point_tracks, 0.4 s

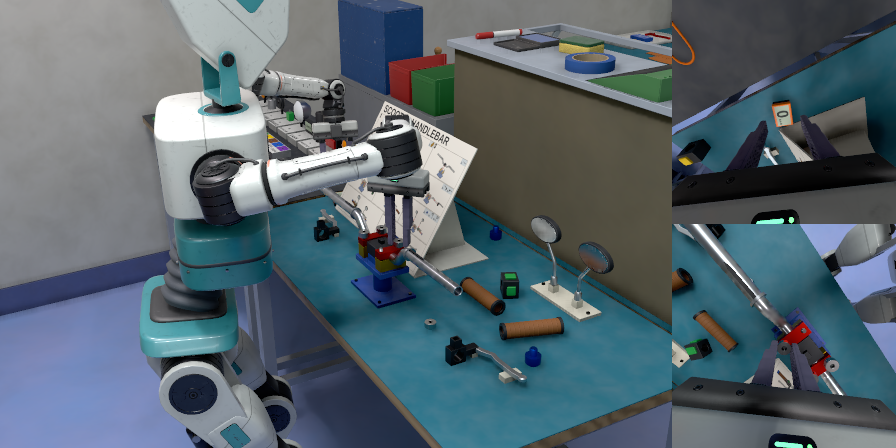R 143 34 1809, 5 91 42, -92 -12 38, 24. L 7 -136 2371, 7 98 17, 99 -9 10, 62. Base. Camera 930, -5 -91 -41
0: (397.4, 188.9, 1.759)
1: (407.6, 239.5, 1.801)
2: (389.1, 236.9, 1.817)
10: (334.5, 136.5, 2.351)
11: (351.2, 176.0, 2.375)
12: (323.8, 178.3, 2.367)
base: (0.000, 0.000, 0.000)

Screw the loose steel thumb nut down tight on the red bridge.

0: (397.7, 188.9, 1.759)
1: (400.0, 240.1, 1.800)
2: (397.5, 236.4, 1.818)
10: (334.5, 136.5, 2.352)
11: (351.2, 176.0, 2.375)
12: (323.8, 178.3, 2.368)
